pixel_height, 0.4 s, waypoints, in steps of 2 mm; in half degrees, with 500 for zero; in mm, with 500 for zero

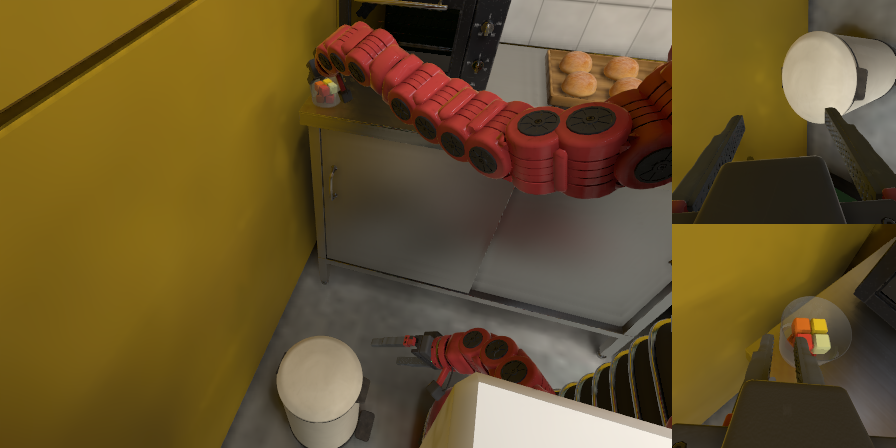R -57 506 965, -25 64 73, 91 -11 41, 20. L 111 873 394, -66 68 32, 67 72 -16, 80. Camera 1509, -1 74 67, 100 1 0

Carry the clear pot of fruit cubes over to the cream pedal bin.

R317076500500479501500 L388351318
